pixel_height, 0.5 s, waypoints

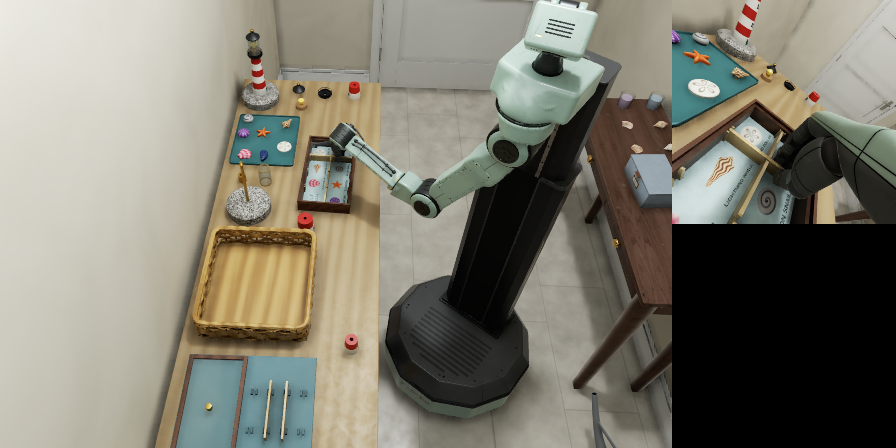R 6 1486 1487, 0 100 5, 5 -5 100, 0, tips 19 45 148, 30 65 150, 8 63 150, -13 52 67. Base. Camera 1522, 0 79 62, 100 0 0

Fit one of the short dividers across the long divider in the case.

R338157028501500501501t499511496i499494498m499494496r500500500 B500500500
